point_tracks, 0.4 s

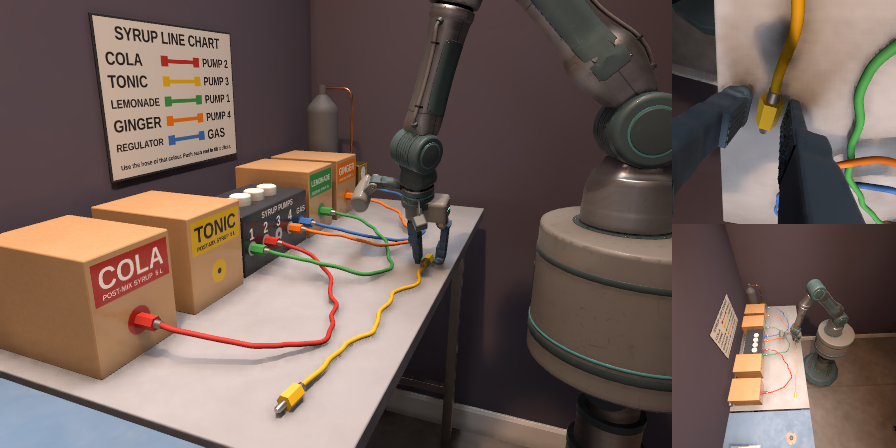R 184 68 1060, 13 84 53, -91 -11 40, 30. Base. Camera 382, 0 -96 -28
0: (418.0, 207.3, 0.997)
1: (431.9, 256.3, 1.050)
2: (408.9, 253.2, 1.070)
base: (0.000, 0.000, 0.000)

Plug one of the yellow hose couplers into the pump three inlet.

0: (418.5, 209.1, 0.998)
1: (425.0, 257.1, 1.057)
2: (415.7, 255.8, 1.066)
